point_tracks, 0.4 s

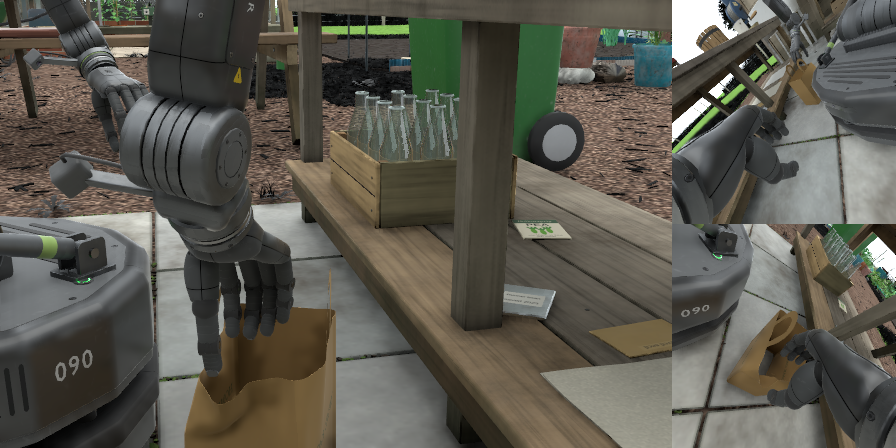R -99 105 679, 0 96 28, 18 -28 94, 58, tips 15 10 125, 21 83 125, 4 83 125, -13 83 121, -28 85 109. L -361 -141 1267, 21 98 1, -58 12 80, 44, tips 15 -17 124, 21 -76 125, 4 -76 125, -12 -77 122, -28 -78 109. Camera 550, -1 -96 -28
0: (219.5, 211.1, 0.646)
1: (211.1, 358.8, 0.643)
2: (238.5, 322.3, 0.716)
3: (0.015, 0.010, 0.125)
4: (0.021, 0.083, 0.125)
5: (0.004, 0.083, 0.125)
6: (-0.013, 0.083, 0.121)
7: (-0.028, 0.085, 0.109)
10: (104.6, 69.3, 1.266)
11: (113.5, 143.1, 1.293)
12: (127.0, 135.2, 1.242)
13: (0.015, -0.017, 0.124)
14: (0.021, -0.076, 0.125)
15: (0.004, -0.076, 0.125)
16: (-0.012, -0.077, 0.122)
17: (-0.028, -0.078, 0.109)

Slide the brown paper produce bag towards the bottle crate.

0: (232.1, 247.8, 0.649)
1: (221.9, 397.9, 0.641)
2: (251.3, 352.6, 0.724)
3: (0.015, 0.005, 0.125)
4: (0.021, 0.088, 0.125)
5: (0.004, 0.088, 0.125)
6: (-0.013, 0.088, 0.121)
7: (-0.027, 0.088, 0.109)
10: (104.7, 69.4, 1.266)
11: (113.5, 143.2, 1.293)
12: (127.1, 135.3, 1.242)
14: (0.021, -0.076, 0.126)
